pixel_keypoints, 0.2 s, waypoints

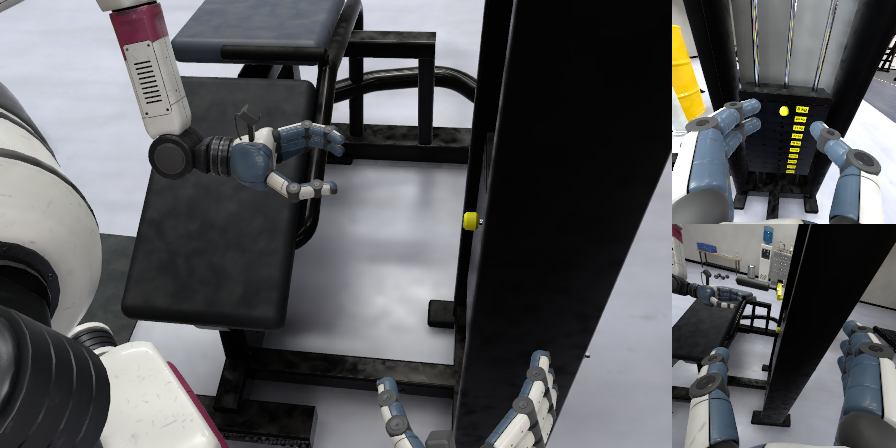R 119 153 636, 18 -64 75, 93 -14 -35, 126, tips 0 -75 145, 23 74 147, 0 74 147, -23 74 147. L -9 -85 1020, 99 11 -7, -13 77 -62, 58, tips 0 40 145, 23 -35 147, 0 -35 147, -23 -102 130. Camera 1465, -8 -63 -77

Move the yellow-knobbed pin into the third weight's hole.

R620893503 L415403501489442503496390500t500497500i500501500m500501500r500499499
